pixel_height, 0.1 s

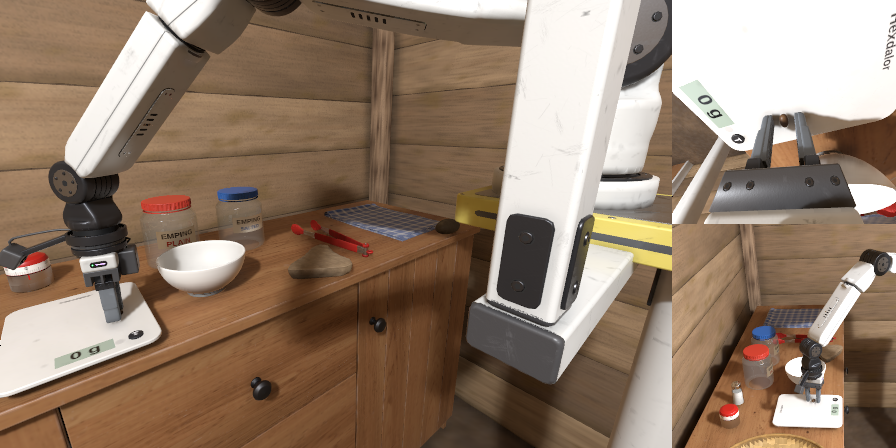R -329 255 426, 0 100 -1, -47 1 88, 24. Camera 287, 0 29 96, 100 1 0

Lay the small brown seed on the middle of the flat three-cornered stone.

R113307032500500500497
